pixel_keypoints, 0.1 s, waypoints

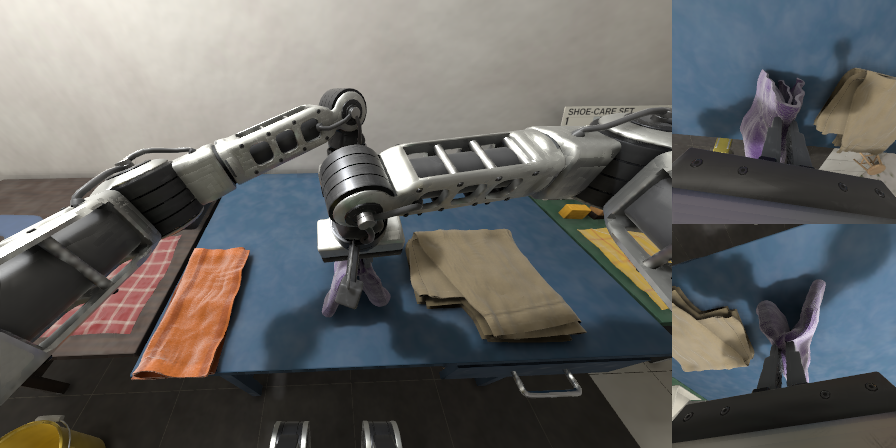R 45 66 396, 13 48 87, -99 12 8, 8. L 41 -11 474, 15 81 57, 99 -14 -6, 8. Base. Head 0 45. Camera 1289, 0 -71 -71

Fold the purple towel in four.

R505510511528553497516555503 L498413509521487501510492505 B500500500 E503495
